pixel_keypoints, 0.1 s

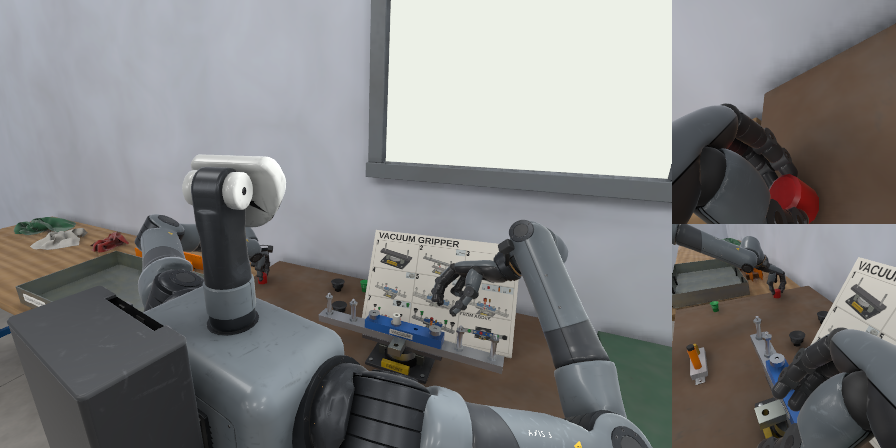R 243 173 797, -55 83 2, -40 -29 87, 35, tips 17 21 124, 26 73 125, 6 73 125, -13 40 67. L -280 194 1388, 1 94 33, -12 33 -94, 25, tips 17 -25 123, 25 -67 125, 6 -67 124, -14 -42 56. Base. Camera 648, -1 -95 -31

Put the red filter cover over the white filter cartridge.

R640548500617624504602608497t500500500i500500500m500500500r500500500 L424528497425574503427569493t504468487i498519494m500517493r500501500 B500500500
